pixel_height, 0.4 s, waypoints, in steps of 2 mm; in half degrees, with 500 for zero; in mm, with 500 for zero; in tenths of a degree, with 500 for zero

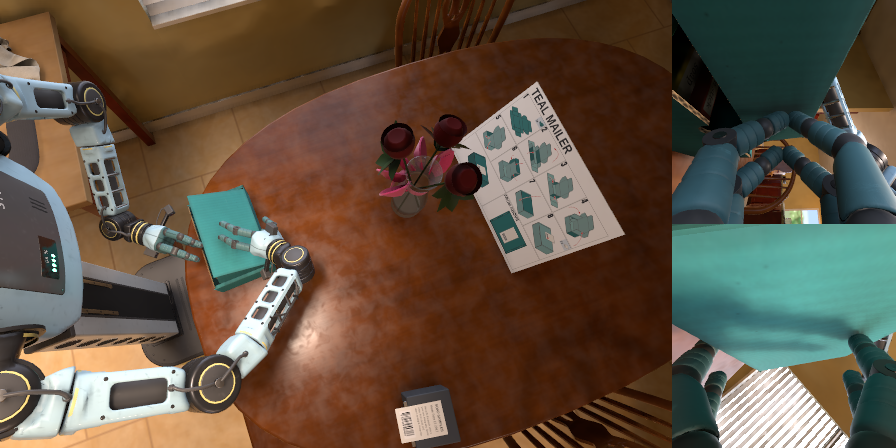R -225 965 253, -68 52 52, -71 -65 -28, 109, tips 18 -62 132, 19 63 131, -19 64 131, -19 -63 131. L -344 952 190, 95 -3 -31, -3 -100 0, 0, tips 17 10 132, 19 -3 129, -19 -8 131, -19 5 131. Base. Camera 1825, 1 96 27, 100 -1 0

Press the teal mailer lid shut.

R244228429500500500497t501503501i500500500m500500500r500500500 L198250434500500503501t501488495i500509496m500513494r500487493 B500500500
